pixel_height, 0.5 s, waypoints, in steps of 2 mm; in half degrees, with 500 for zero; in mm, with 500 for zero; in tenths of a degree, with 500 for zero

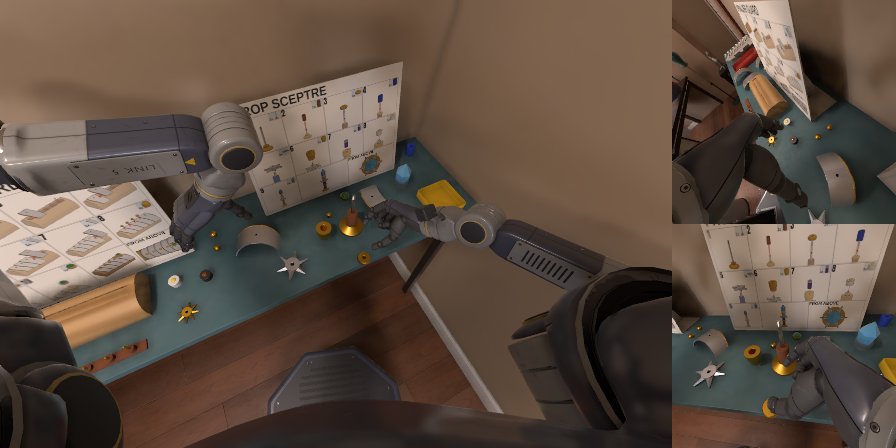R 84 543 317, -62 76 -18, -26 1 97, 34, tips 15 13 124, 15 81 125, 6 43 74, -10 40 66, -21 39 60. L -235 447 281, 6 99 11, 95 -9 29, 96, tips 15 12 123, 21 -106 124, 4 -106 125, -13 -107 122, -28 -104 102. Base. Camera 1420, 0 85 53, 100 0 0

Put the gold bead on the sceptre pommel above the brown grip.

R381235429501454500499t500500500i500500500m500500500r500500500l501500500 L217223487500500500500 B500500500
